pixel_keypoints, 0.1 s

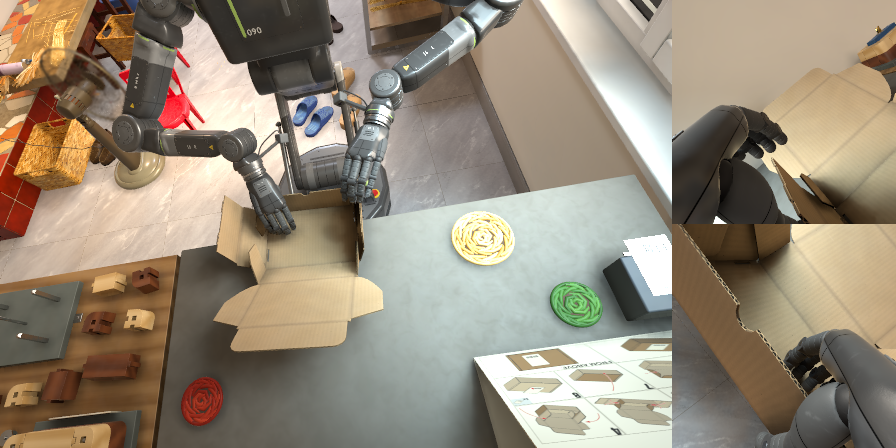R -134 -18 944, 22 54 81, 42 70 -58, 63, tips 15 9 124, 21 85 125, 3 88 125, -12 80 122, -27 82 109. L 42 -78 778, -8 89 46, 38 -40 83, 80, tips 14 2 124, 21 -92 125, 4 -92 125, -13 -93 122, -28 -94 108. Base. Camera 802, -17 -46 -87

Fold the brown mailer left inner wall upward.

R434450506445475504455503511t500500500i500499500m501495500r500500500l500500500 L513369490518434502500464502t501502500i500498500m500498500r500498500l500498499 B500500500
